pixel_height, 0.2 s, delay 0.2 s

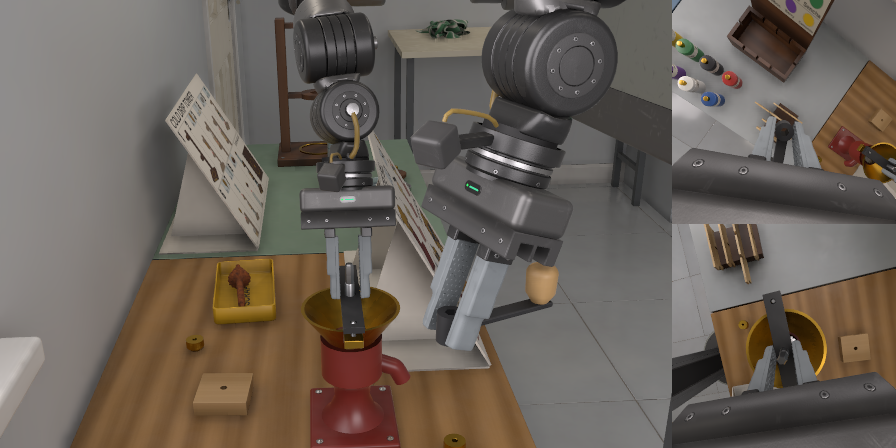R 6 428 847, 1 94 -33, -100 0 -4, 24. L 81 301 532, -32 94 -15, -42 0 91, 23. Base. Camera 618, -1 38 93, 100 3 0

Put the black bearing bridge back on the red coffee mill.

R350294180500500500521 L450322317500500500477 B500500500
